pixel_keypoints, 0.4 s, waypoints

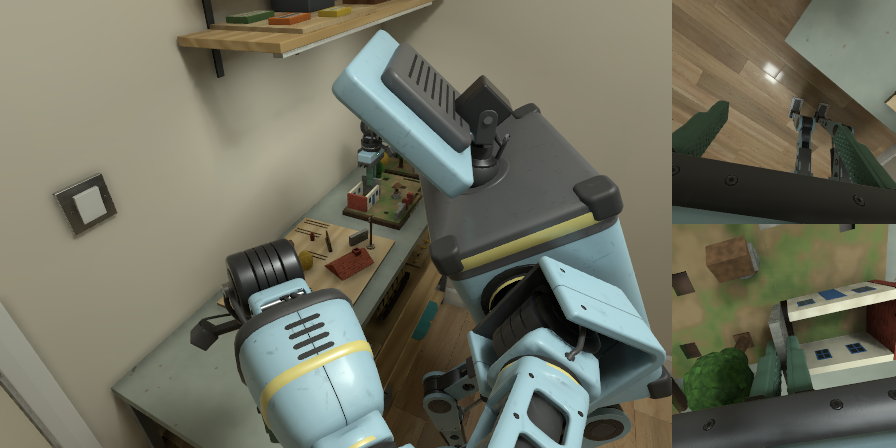R 122 -149 1400, 4 83 56, -50 50 -71, 7. L -67 230 555, 5 83 55, 9 -56 83, 110. Base. Camera 741, -4 -83 -56

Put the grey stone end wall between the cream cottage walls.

R533389497534435495532439500 L439659500 B500500500
